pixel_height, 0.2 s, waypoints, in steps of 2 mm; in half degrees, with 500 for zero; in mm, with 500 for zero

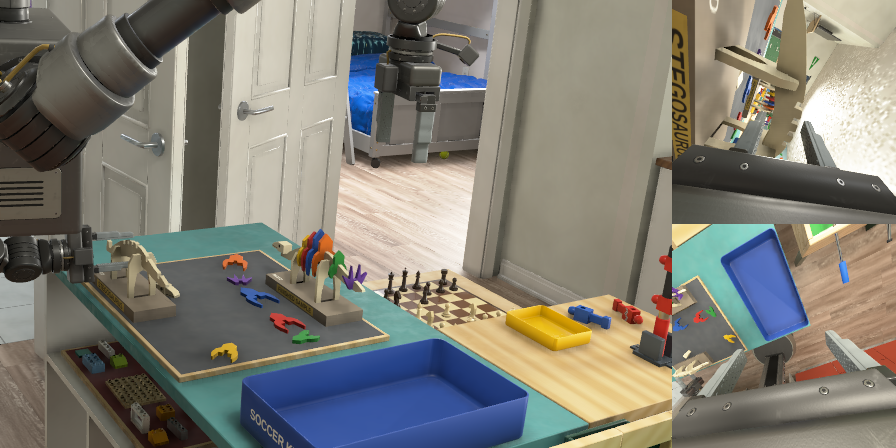R 121 314 1387, 0 100 0, 38 0 -93, 110. L -367 699 1907, 92 -3 39, -11 -98 17, 49. Camera 1577, 3 30 95, 100 -9 0

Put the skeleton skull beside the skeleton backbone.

R400143632 L124249439
